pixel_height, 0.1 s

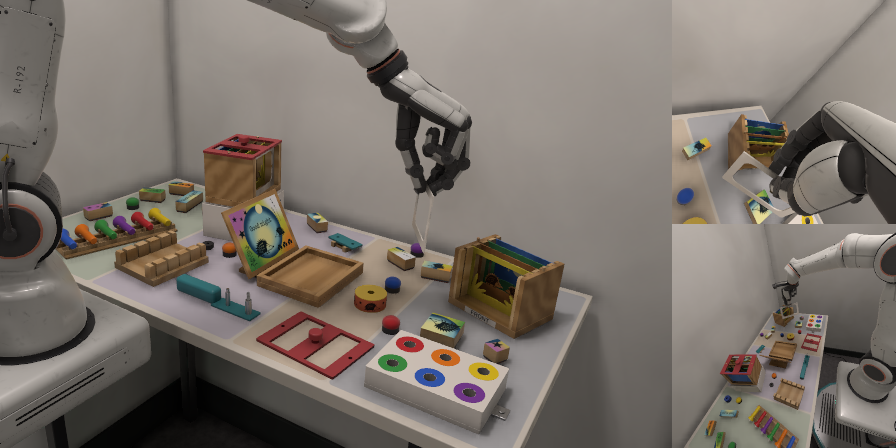R 167 326 971, 1 100 -2, 100 -1 8, 0, tips 21 58 176, 33 77 178, 9 76 177, -15 61 79, -31 59 72. Base. Camera 581, 2 39 92, 100 -5 0

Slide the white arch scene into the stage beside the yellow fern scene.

R445184253502483498500t502513495i498494497m499493497r500500500l501500500 B500500500
